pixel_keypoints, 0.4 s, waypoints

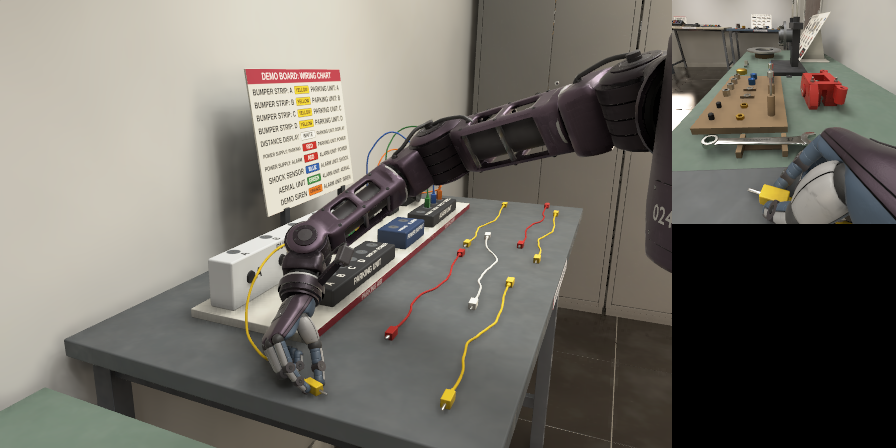R -33 202 726, 42 87 -24, -75 20 -63, 3, tips 13 27 105, 13 50 106, 5 36 62, -8 33 55, -18 33 50. Base. Camera 396, -1 -97 -26

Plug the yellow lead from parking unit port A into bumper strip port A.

R437607500480729498468737502t501512496i502489496m500500496r500500497l500500498 B500500500
